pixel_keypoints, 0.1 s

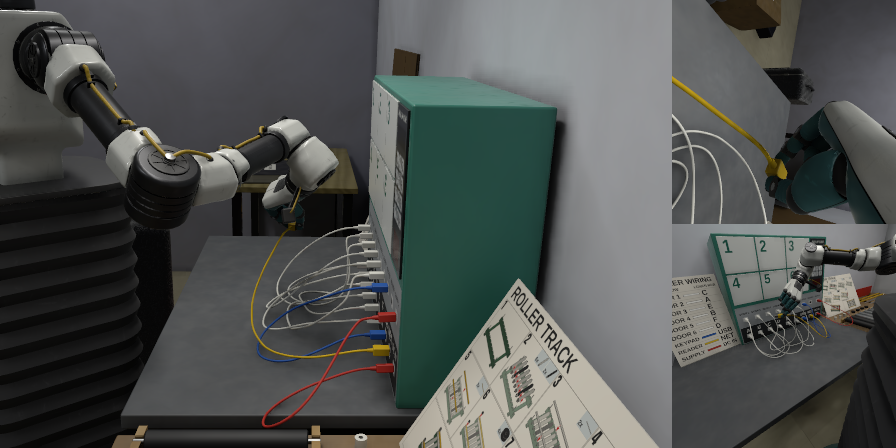R -90 -1 1371, 26 56 79, -91 -14 40, 5, tips 16 33 125, 16 60 126, 7 45 63, -10 43 56, -22 42 51. Base. Camera 1386, 2 -96 -28

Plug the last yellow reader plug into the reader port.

R437446500460499501452496499t501511497i501490497m500500500r500500500l500500500 B500500439
